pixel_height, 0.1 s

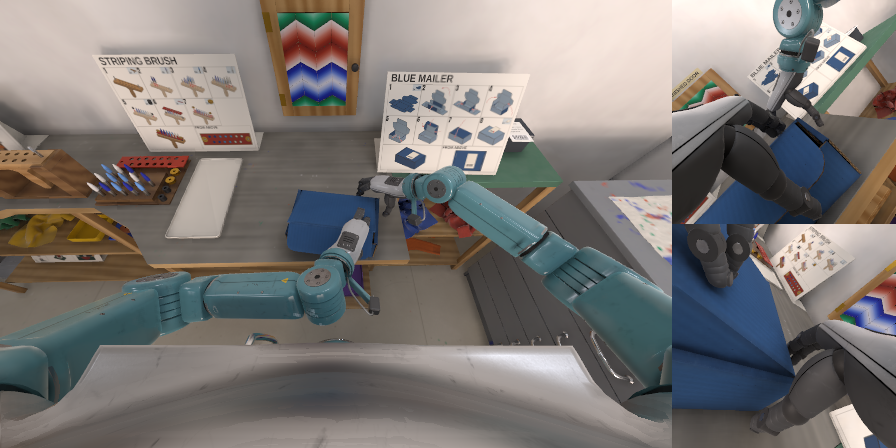R 109 525 411, -17 97 14, -77 -22 60, 80, tips 15 -1 125, 22 94 126, 4 94 125. L 53 477 261, 15 89 42, -30 45 -84, 96, tips 15 9 124, 21 -102 126, 4 -102 126. Base. Head 0 57. Camera 582, 0 84 54, 100 0 0

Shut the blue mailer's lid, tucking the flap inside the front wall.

R372203056500501500499t500499500i500500500m500501500 L357239104500501500499t500499500i500500500m500500500 B500500500 E500500
